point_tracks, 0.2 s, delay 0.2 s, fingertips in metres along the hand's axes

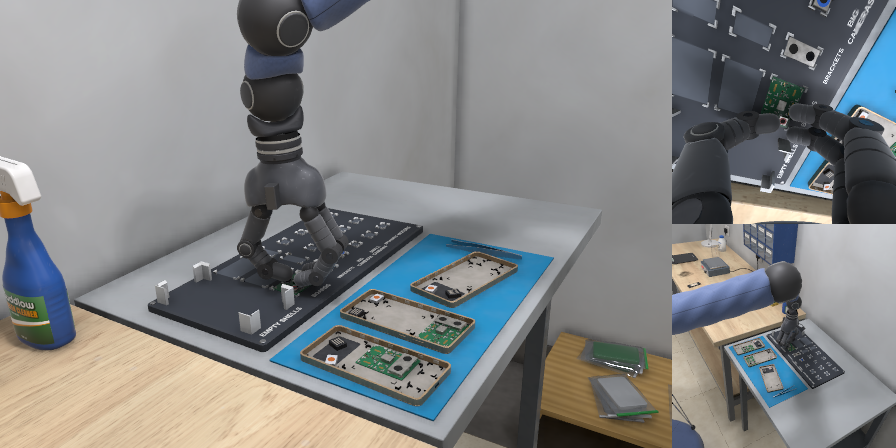R -56 79 859, 9 94 34, 96 1 -29, 8, tips 0 -16 159, 15 15 161, -15 14 160. Base. Camera 407, -4 -93 -36
0: (284.8, 197.9, 0.818)
1: (285.5, 278.4, 0.863)
2: (304.4, 279.2, 0.855)
3 thumb: (0.000, -0.016, 0.159)
4 index: (0.015, 0.015, 0.161)
5 middle: (-0.015, 0.014, 0.160)
base: (0.000, 0.000, 0.000)

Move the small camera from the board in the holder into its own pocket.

0: (285.4, 202.8, 0.822)
1: (286.1, 282.6, 0.868)
2: (304.9, 283.4, 0.859)
5 middle: (-0.015, 0.015, 0.159)
